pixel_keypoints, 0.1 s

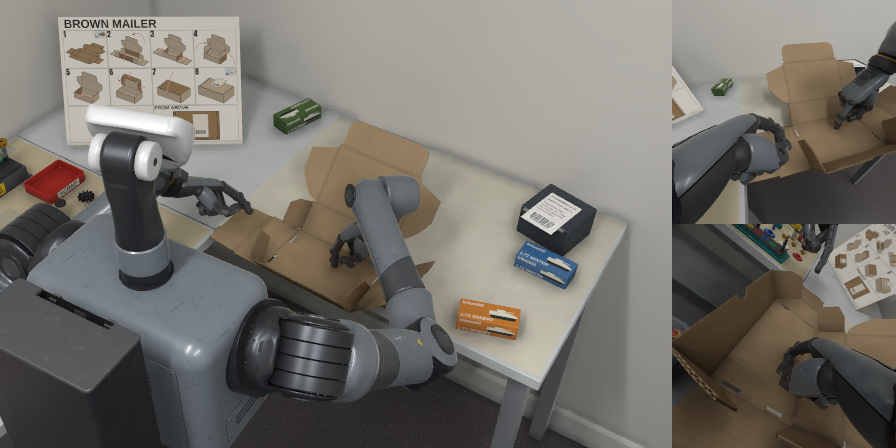R 54 90 1702, 16 82 55, -77 -24 59, 0, tips 35 77 94, 30 110 120, 6 40 64, -13 37 59. L -221 3 1685, 40 87 30, -52 49 -70, 0, tips 36 -78 95, 30 -110 121, 6 -40 65, -13 -38 60. Base. Camera 2035, 2 -74 -67

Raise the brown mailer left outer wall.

R515498505530572503522569503t500500500i499494503m500500500r500500500 L344446498378520500382512500t500500500i500499500m500500500r500500500 B500500500
